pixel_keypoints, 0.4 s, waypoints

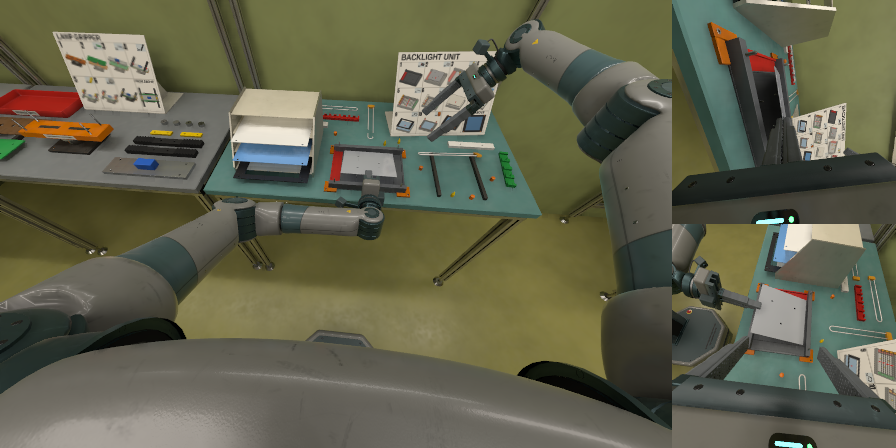R 298 -321 712, -58 39 71, 10 -84 54, 128. L 114 -173 787, 10 -67 74, 3 -74 -67, 1. Base. Head 6 57. Camera 637, 0 -54 -84

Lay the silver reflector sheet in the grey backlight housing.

R630303500595370500589328500 L532455514532424516531428507 B500500500 E499499
